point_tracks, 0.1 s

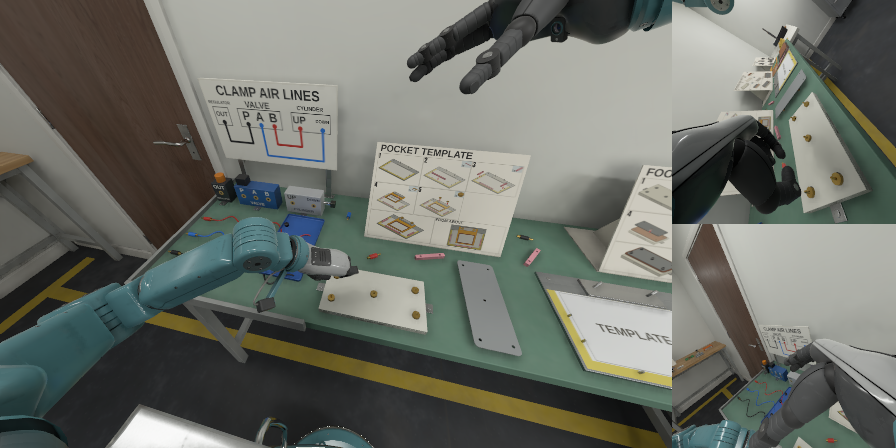R 112 -164 239, -82 50 28, -14 -65 74, 96, tips 15 -12 123, 21 106 124, 4 106 125. L -3 119 515, 9 45 89, -99 14 4, 7, tips 18 -32 106, 18 -62 108, 7 -44 74. Base. Head 13 43. Camera 550, 0 -73 -69
0: (564.5, -20.0, 0.206)
1: (472.6, 79.5, 0.196)
2: (417.4, 63.0, 0.282)
3: (0.015, -0.012, 0.123)
4: (0.021, 0.106, 0.124)
5: (0.004, 0.106, 0.125)
10: (327.3, 259.1, 0.409)
11: (328.1, 275.6, 0.516)
12: (339.6, 274.1, 0.515)
13: (0.018, -0.032, 0.106)
14: (0.018, -0.062, 0.108)
15: (0.007, -0.044, 0.074)
base: (0.000, 0.000, 0.000)
head: (0.221, 0.757)

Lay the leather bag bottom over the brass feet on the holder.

0: (567.8, -19.8, 0.206)
1: (475.8, 79.5, 0.196)
2: (419.6, 62.9, 0.282)
10: (328.4, 259.3, 0.408)
11: (328.9, 275.7, 0.516)
12: (340.3, 274.2, 0.515)
13: (0.018, -0.031, 0.106)
base: (0.004, -0.018, -0.009)
